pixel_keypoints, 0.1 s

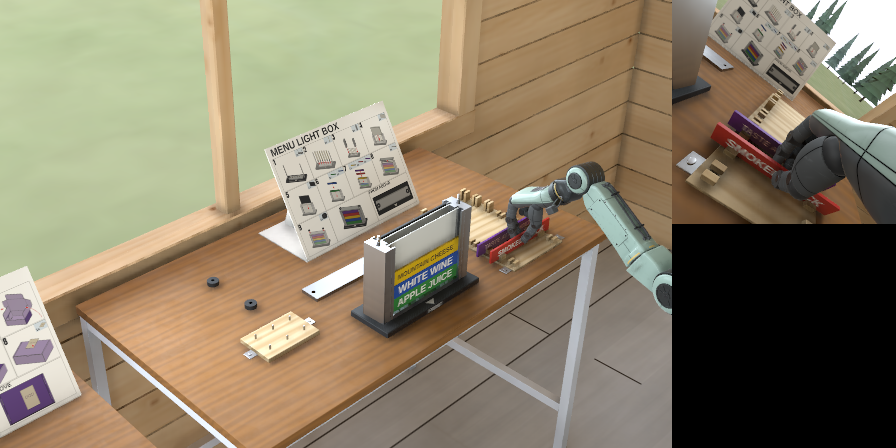R 472 26 2461, -7 80 59, -68 -47 56, 6, tips 20 43 149, 31 68 150, 8 69 150, -13 49 79. Base. Camera 1344, -1 -85 -52

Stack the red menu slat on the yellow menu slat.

R691458501686517502679513500t500504500i500494500m500495500r500500499 B500500500
